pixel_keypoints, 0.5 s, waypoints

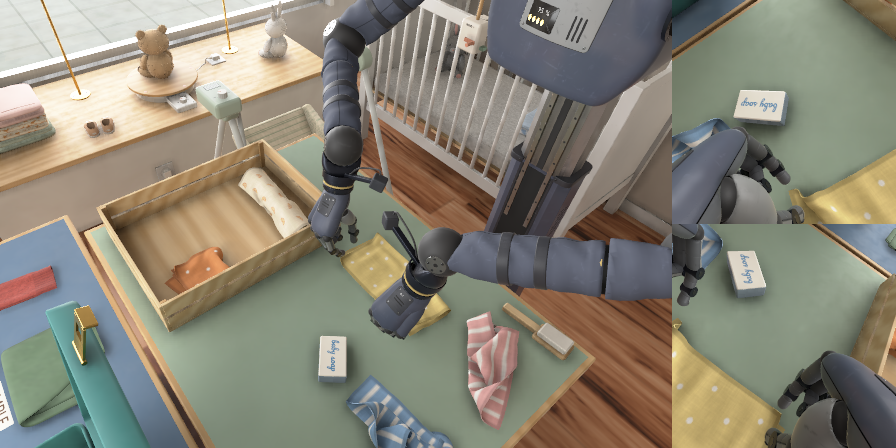R 23 44 976, 36 55 75, -68 71 -19, 11, tips 15 29 124, 15 66 125, 6 43 74, -10 41 66, -22 39 60. L 107 166 872, 19 35 92, 76 -64 8, 13, tips 15 -27 125, 15 -66 125, 6 -43 74, -10 -41 66, -21 -39 59. Base. Camera 1604, 3 -69 -72

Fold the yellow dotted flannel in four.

R514440479527502478514517467t500500500i500500500m500500500r500500499l500500500 L579567476575602474563614467t500500500i500500500m500500500r500500499l500500500 B500500500
